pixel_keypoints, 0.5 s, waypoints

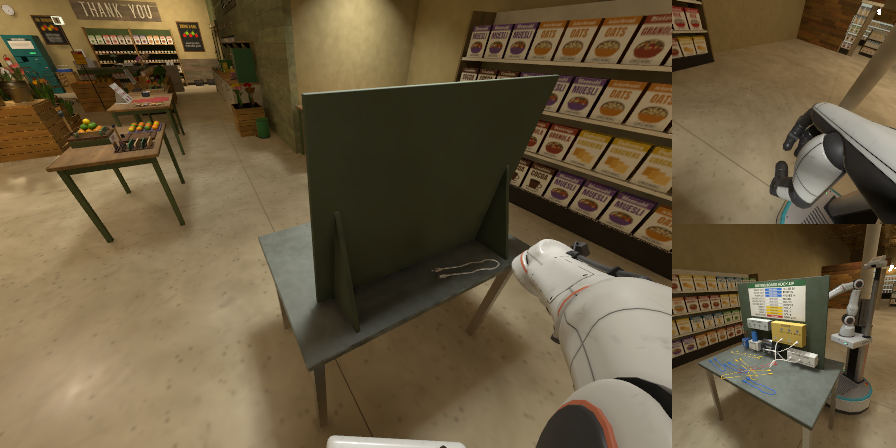R 531 288 522, 29 62 73, 59 48 -65, 11, tips 25 44 154, 25 90 156, 9 62 105, -14 57 93, -30 55 84. Base. Camera 1584, 0 -81 -59

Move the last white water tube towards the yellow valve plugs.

R777677504739692500753706508t499500500i500500499m500500500r500500499l500500500 B567407470
